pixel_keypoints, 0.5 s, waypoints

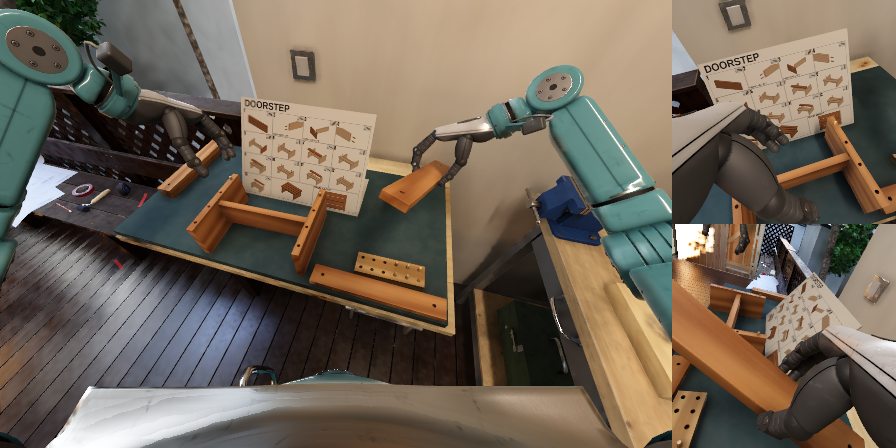R 210 -112 502, -30 78 55, -77 -54 35, 46, tips 15 16 124, 21 77 125, 4 78 125. L -231 -122 430, 43 75 50, -15 61 -78, 72, tips 15 -3 124, 21 -90 126, 4 -90 125. Base. Head 0 52. Camera 583, 0 -62 -78

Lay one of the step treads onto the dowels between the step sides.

R597332484561416420546397437t502529492i499480495m500488497 L340332641380397516406390552t500500500i500500500m500500500 B500500501 E500499
